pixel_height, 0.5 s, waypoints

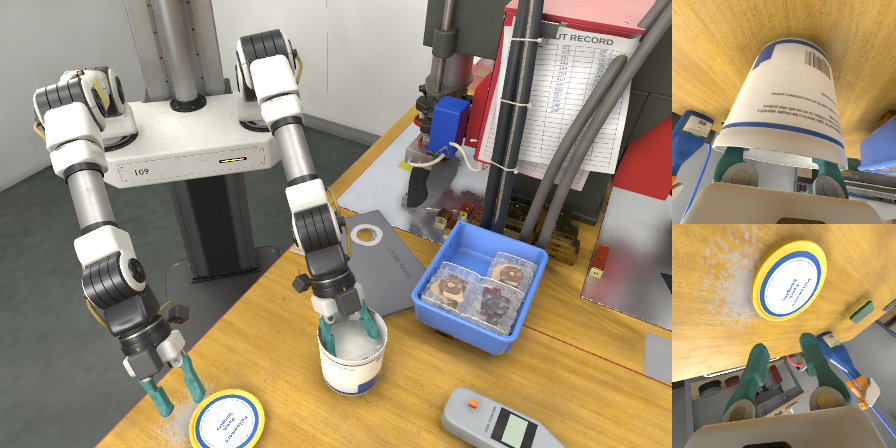R -223 650 369, 42 79 -45, 91 -34 24, 35. L 25 658 473, 28 85 -45, 85 0 53, 67. Camera 737, 0 65 76, 100 0 0

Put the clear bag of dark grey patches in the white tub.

R180397087 L340324081501500500502
